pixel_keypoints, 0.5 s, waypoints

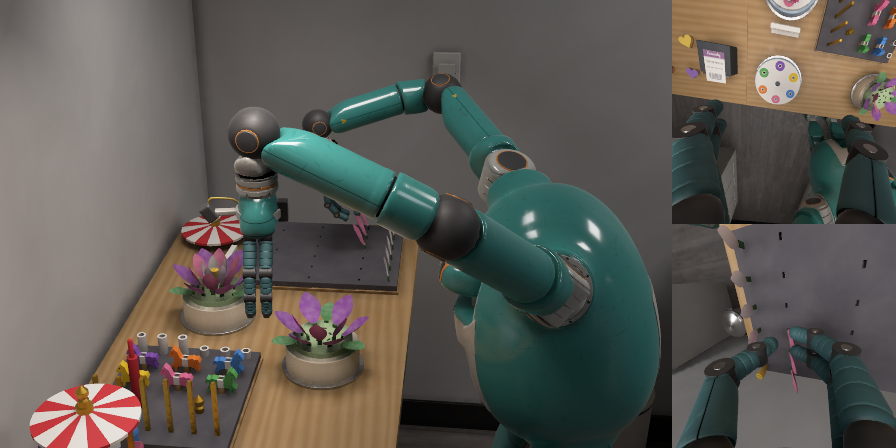R 35 -31 2317, 33 86 39, -93 23 29, 12, tips 0 -15 145, 12 14 147, -12 14 146. L -108 85 1415, 2 90 44, 2 -44 90, 126, tips 0 75 145, 12 -74 147, -12 -74 147. Base. Camera 1148, -2 -89 -45

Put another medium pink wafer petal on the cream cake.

R496427520521486518506493519t500501500i500500500m500500500 L422475500431549500422622500 B500500500
